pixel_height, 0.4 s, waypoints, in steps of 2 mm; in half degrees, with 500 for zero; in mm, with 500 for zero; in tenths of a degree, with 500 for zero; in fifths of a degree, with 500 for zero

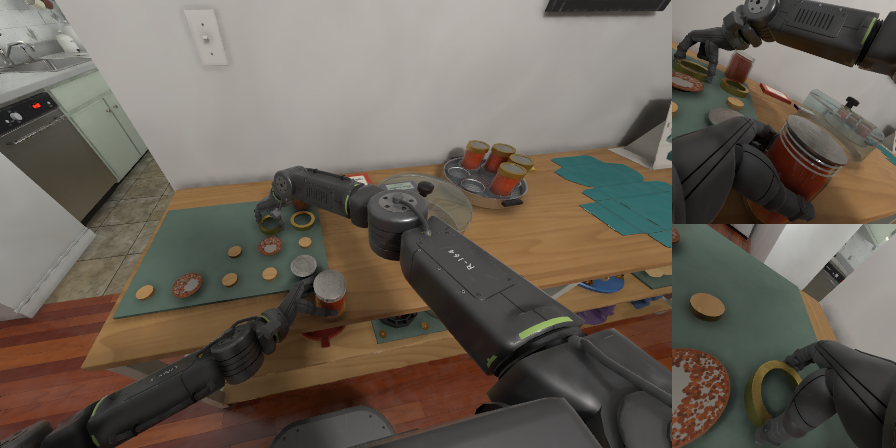R -200 493 492, 0 100 0, -91 0 41, 69, tips 12 0 105, 20 82 106, 6 81 105, -8 33 53, -18 33 48. L -14 468 240, 94 29 17, 17 0 -98, 64, tips 13 0 106, 17 -76 106, 3 -77 106, -11 -76 102, -23 -75 91. Base. Head -11 45. Camera 1276, 0 71 71, 100 0 0

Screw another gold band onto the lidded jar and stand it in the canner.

R270222394500500500485t503535496i499482501m499480498r500500497l500501497 L329294404500498500485t503469499i499520499m500509499r500505500l500499500 B500500500
